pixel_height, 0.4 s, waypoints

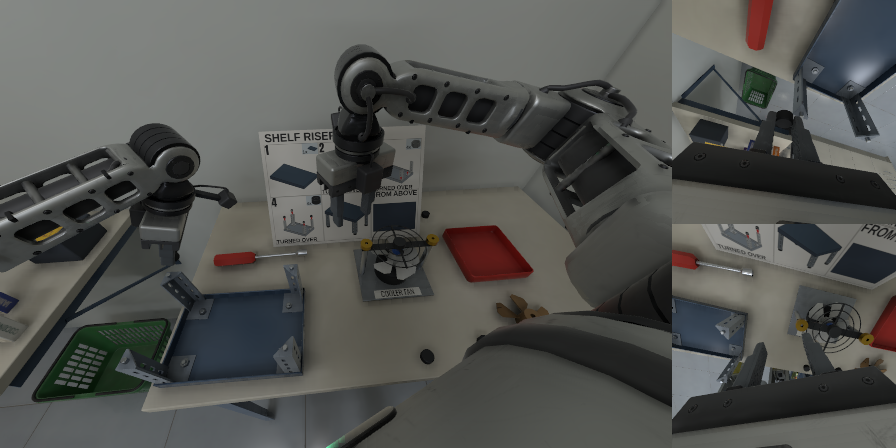R 30 279 299, 0 100 0, 86 0 51, 50. L -313 340 256, -41 91 -11, 27 0 -96, 23. Base. Head -26 46. Camera 499, 0 72 70, 100 0 0

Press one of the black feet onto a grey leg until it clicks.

R351212221 L131283189499512500477 B500500500 E499499
